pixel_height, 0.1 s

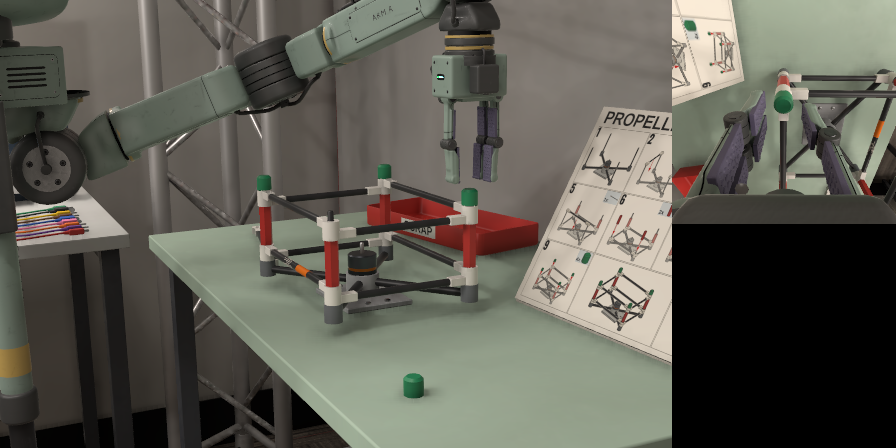R 170 189 1227, 0 100 0, -92 0 -39, 36. Base. Camera 389, -1 21 98, 100 3 0

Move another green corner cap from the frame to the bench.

R468178185 B500500500
